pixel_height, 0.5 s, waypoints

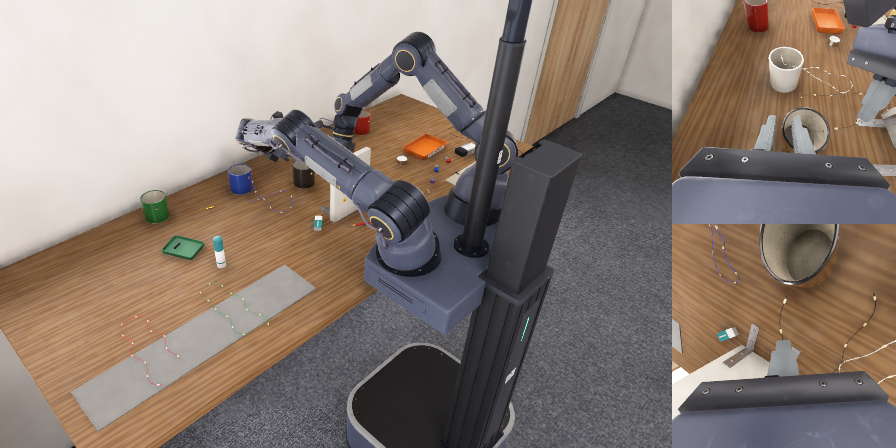R 5 942 1497, -18 92 -34, 29 38 88, 0. L -126 919 1577, 57 65 51, 67 0 -75, 23. Base. Camera 1011, 1 61 80, 100 -1 0

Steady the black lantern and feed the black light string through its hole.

R331174070500501500500 L295158079500500500483 B500500500
